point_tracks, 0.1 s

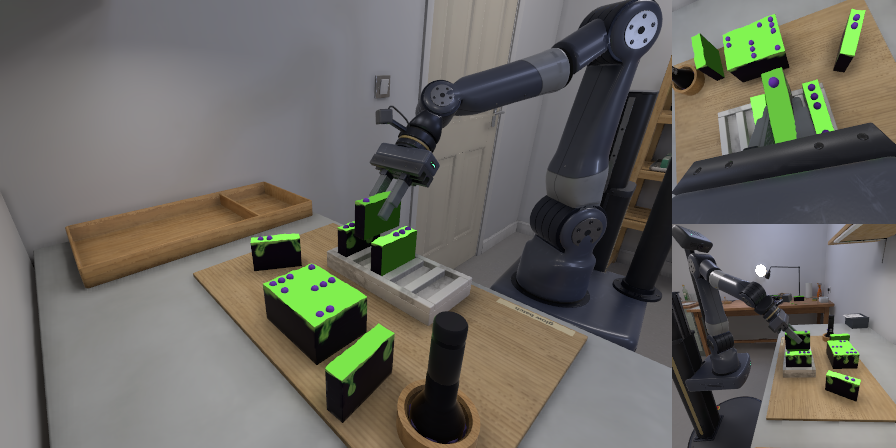R 74 -25 598, -50 86 -10, -65 -30 70, 25. Base. Camera 354, -2 -92 -40
0: (409.3, 152.0, 0.609)
1: (386.2, 212.4, 0.582)
2: (367.6, 205.5, 0.613)
base: (0.000, 0.000, 0.000)

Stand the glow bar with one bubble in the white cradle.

0: (407.8, 166.9, 0.621)
1: (384.2, 226.4, 0.596)
2: (368.3, 219.9, 0.622)
